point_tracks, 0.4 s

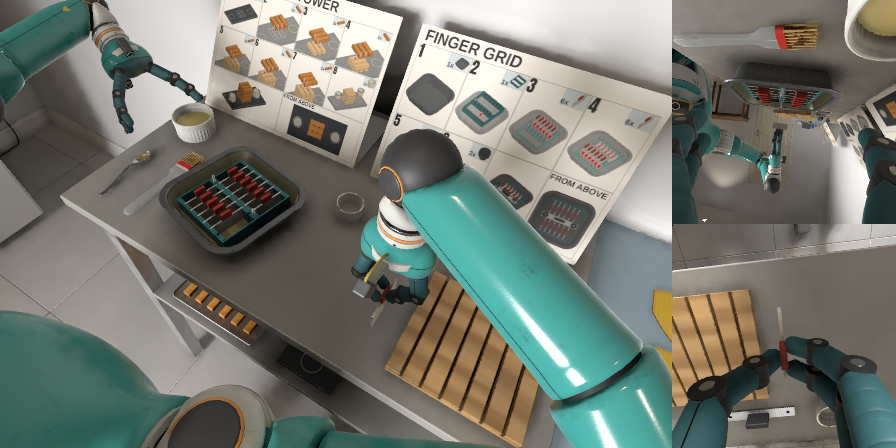R 69 92 542, -3 60 80, -83 -46 32, 1, tips 0 -10 145, 12 8 146, -12 9 147. L -335 -224 767, 60 80 1, 68 -52 52, 126, tips 0 75 146, 12 -73 146, -12 -73 146. Camera 594, 4 -62 -78
0: (399.2, 240.8, 0.446)
1: (392.0, 294.0, 0.539)
2: (378.7, 286.1, 0.545)
3: (0.000, -0.010, 0.145)
4: (0.012, 0.008, 0.146)
5: (-0.012, 0.009, 0.147)
10: (123.9, 57.3, 0.766)
11: (194.2, 93.9, 0.805)
12: (125.7, 121.8, 0.729)
13: (0.000, 0.075, 0.146)
14: (0.012, -0.073, 0.146)
15: (-0.012, -0.073, 0.146)

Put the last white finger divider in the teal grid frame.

0: (311.9, 195.6, 0.486)
1: (319.4, 250.5, 0.581)
2: (308.9, 243.2, 0.588)
3: (0.000, 0.000, 0.140)
4: (0.012, 0.001, 0.143)
5: (-0.012, 0.001, 0.143)
10: (123.8, 57.2, 0.766)
11: (194.2, 93.8, 0.805)
12: (125.6, 121.7, 0.729)
